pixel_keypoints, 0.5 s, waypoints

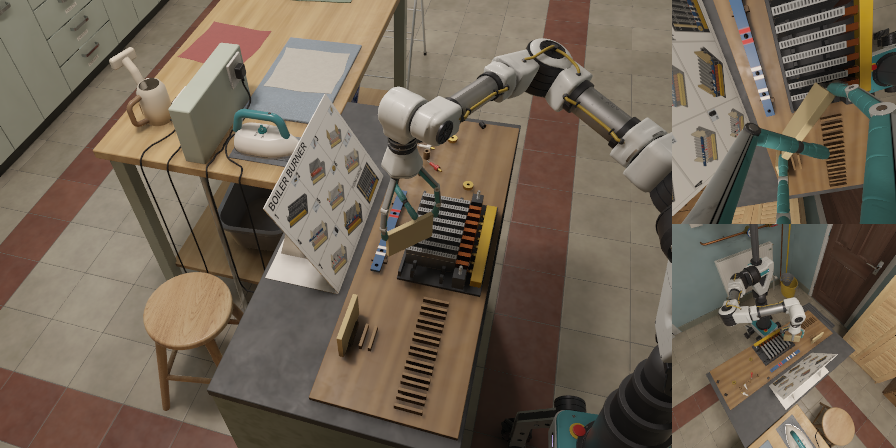R 149 -23 1380, 7 67 74, 47 63 -61, 121, tips 0 53 154, 64 35 202, -65 36 201. Base. Camera 1202, -7 -67 -74

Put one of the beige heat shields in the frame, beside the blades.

R607353573607386565603437572t500500500i492499501m507498501 B500500500
